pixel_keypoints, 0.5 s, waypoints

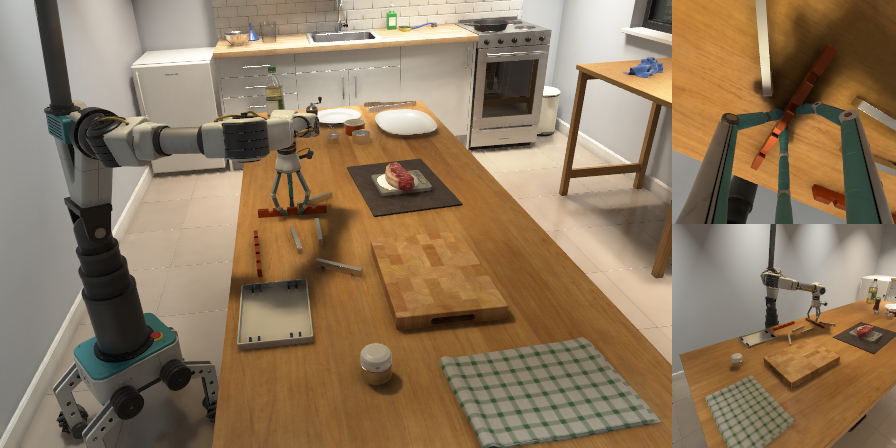R -140 -45 1730, 4 86 50, 9 50 -86, 25, tips 0 -7 200, 21 13 199, -21 12 199. Base. Camera 783, -4 -88 -47

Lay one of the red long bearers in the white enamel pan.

R451405462455456457454463463t500516494i495488498m506487497 B500500500
